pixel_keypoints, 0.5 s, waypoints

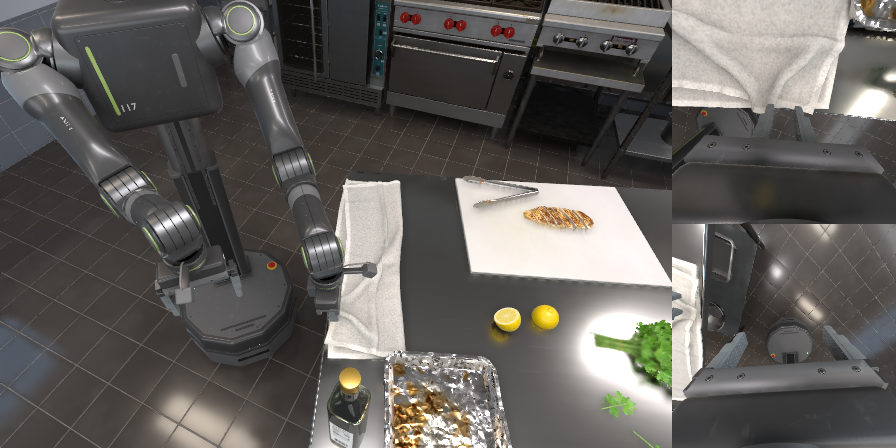R -252 147 740, 1 68 73, -94 26 -23, 110. L -4 196 862, 10 68 73, -8 73 -67, 28. Camera 834, -1 -68 -73

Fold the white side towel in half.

R353555500404595500337626500 L492605467496664470500634470
